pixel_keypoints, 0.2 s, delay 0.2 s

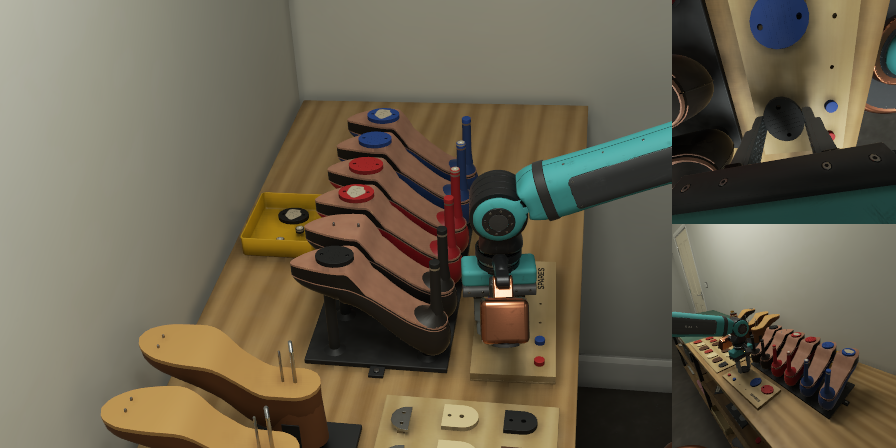R 256 158 1764, 9 83 55, 100 -4 -9, 46. Base. Camera 1174, -8 -83 -55

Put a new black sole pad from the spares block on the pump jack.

R657529491640623491676623491 B500500500
